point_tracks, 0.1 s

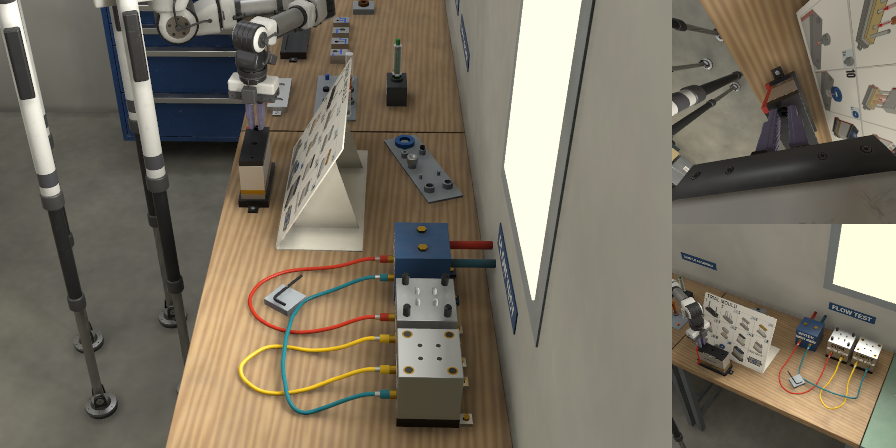R -191 -241 2162, 1 80 59, 97 12 -19, 13. Base. Camera 1230, -1 -81 -59
0: (252.1, 77.4, 2.090)
1: (248.9, 121.8, 2.165)
2: (262.0, 123.2, 2.158)
base: (0.000, 0.000, 0.000)

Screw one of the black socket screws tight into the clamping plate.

0: (252.3, 77.7, 2.091)
1: (247.3, 121.9, 2.166)
2: (263.9, 123.6, 2.158)
